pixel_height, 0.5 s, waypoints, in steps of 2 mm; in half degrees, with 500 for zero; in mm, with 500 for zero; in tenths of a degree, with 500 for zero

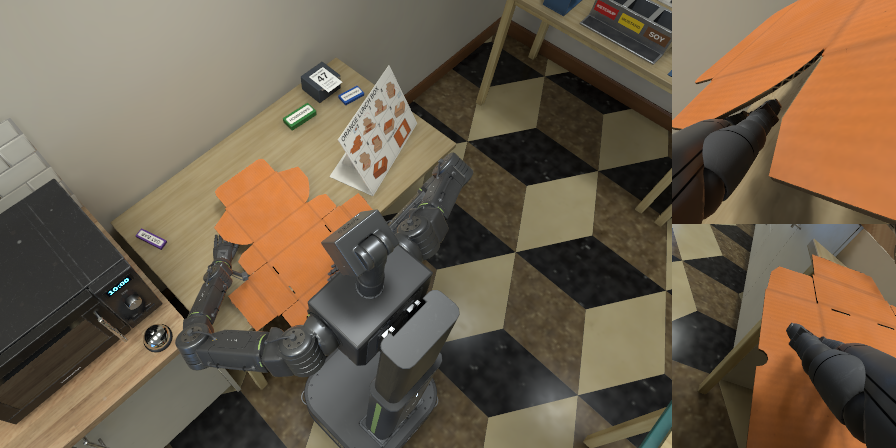R 31 1668 723, -3 100 -1, -94 -3 -33, 26, tips 47 87 62, 23 121 81, 3 129 85, -16 121 82, -34 104 71. L -393 1654 803, -2 94 34, 6 34 -94, 25, tips 46 -87 62, 22 -120 82, 4 -129 85, -15 -122 82, -33 -101 74. Base. Camera 2437, -2 87 48, 100 2 0

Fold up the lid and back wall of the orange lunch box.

R332276395498554517499t500500500i500500499m501500500r501501500l500500500 L231253391500500500501i500500500m500500500r501500500l499498497 B500500500
